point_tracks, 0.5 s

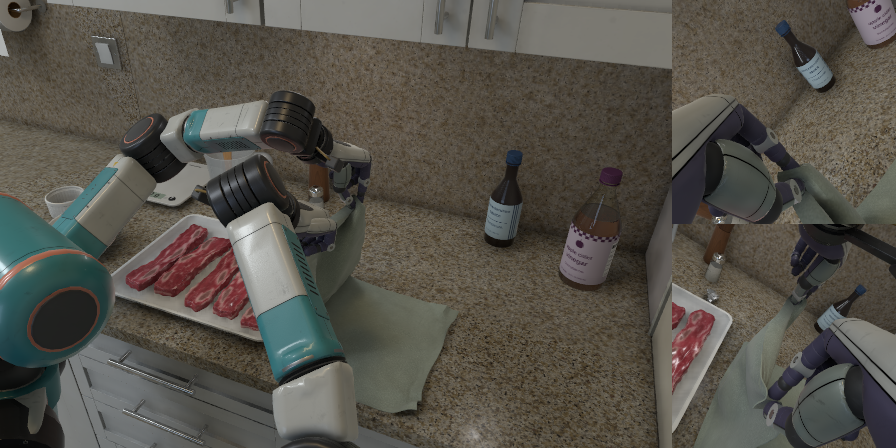R -58 53 825, -2 77 64, 55 -53 65, 0, tips 16 40 122, 21 55 121, 6 36 87, -8 31 78, -18 32 70. L 32 -44 981, 9 79 61, -72 48 -51, 0, tips 16 -40 122, 21 -55 121, 6 -37 87, -9 -32 78, -18 -32 70. Camera 698, 0 -85 -53
0: (294.1, 194.1, 0.747)
1: (292.1, 262.3, 0.818)
2: (300.1, 254.7, 0.831)
3: (0.016, 0.040, 0.122)
4: (0.021, 0.055, 0.121)
5: (0.006, 0.036, 0.087)
6: (-0.008, 0.031, 0.078)
7: (-0.018, 0.032, 0.070)
10: (347.7, 138.8, 0.908)
11: (349.1, 201.0, 0.976)
12: (357.0, 195.8, 0.986)
13: (0.016, -0.040, 0.122)
14: (0.021, -0.055, 0.121)
15: (0.006, -0.037, 0.087)
16: (-0.009, -0.032, 0.078)
17: (-0.018, -0.032, 0.070)

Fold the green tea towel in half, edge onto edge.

0: (363.7, 259.0, 0.759)
1: (339.0, 317.0, 0.830)
2: (346.3, 309.5, 0.844)
3: (0.016, 0.045, 0.120)
4: (0.020, 0.051, 0.119)
5: (0.006, 0.037, 0.087)
7: (-0.017, 0.032, 0.071)
10: (398.3, 191.1, 0.916)
11: (388.2, 247.7, 0.987)
12: (395.6, 242.5, 0.998)
13: (0.016, -0.046, 0.120)
14: (0.021, -0.050, 0.119)
17: (-0.018, -0.033, 0.071)
